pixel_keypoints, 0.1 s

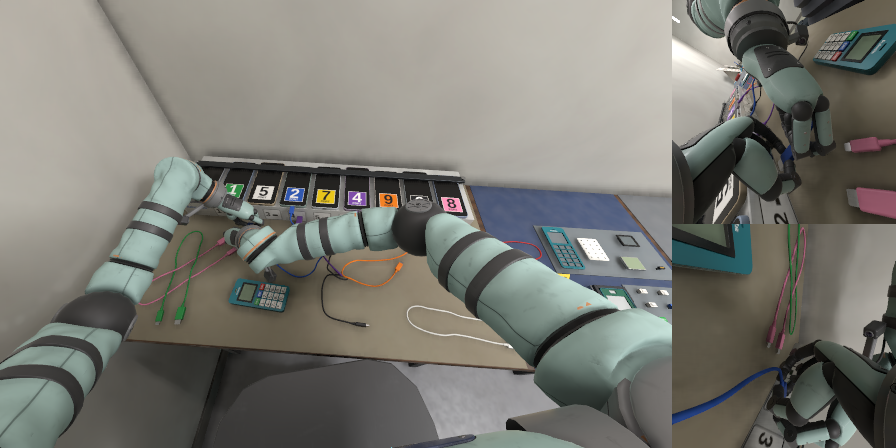R -232 21 633, 3 -19 98, -100 -7 1, 2, tips 15 26 91, 19 44 92, 6 37 57. L -228 4 647, 2 47 88, -99 -10 7, 5, tips 15 -27 91, 15 -52 92, 5 -37 52. Base. Head -9 46. Camera 1329, 2 -58 -82

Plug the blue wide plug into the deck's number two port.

R391529500414511500409510500t501509496i499493495m500500498 L398464500410500500422502499t500501500i500498500m500500500 B500500500
